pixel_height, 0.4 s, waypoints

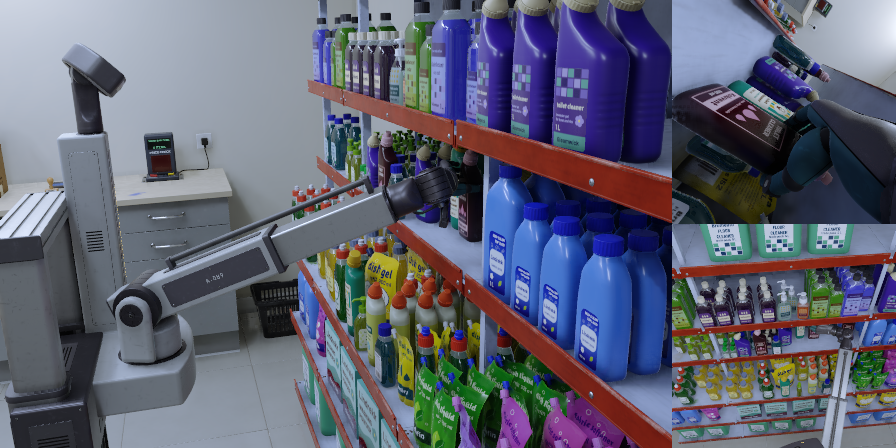R 316 365 1611, 86 14 48, -49 0 87, 77, tips 17 4 122, 21 96 121, 4 96 123, -12 95 120, -28 91 103. Base. Camera 832, -1 27 96, 100 4 0

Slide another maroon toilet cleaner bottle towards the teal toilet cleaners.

R469184464500500500487t500500500i500501500m501500500r501500500l500500501 B500500500
